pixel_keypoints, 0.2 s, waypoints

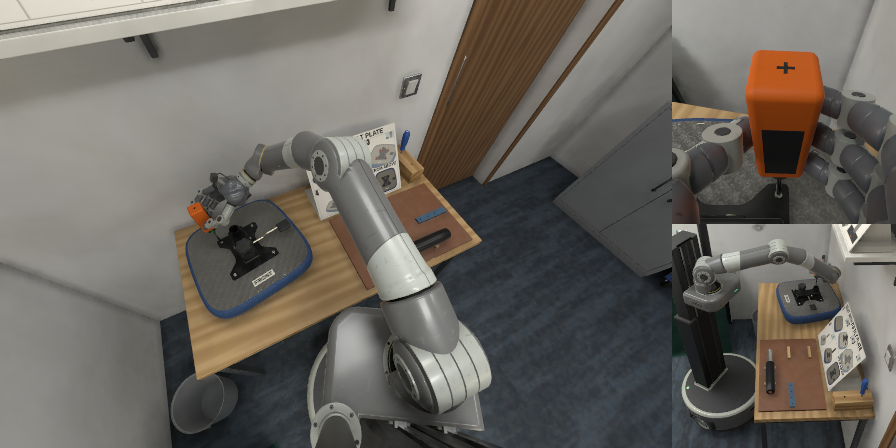R -431 -22 839, -74 67 8, -57 -69 45, 36, tips 0 -32 176, 30 27 178, 0 27 178, -30 27 178. Base. Head 5 57. Camera 931, 0 -54 -84

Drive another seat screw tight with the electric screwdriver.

R395453504372496509368484501t500528490i500483495m500484495r500483494 B500500500
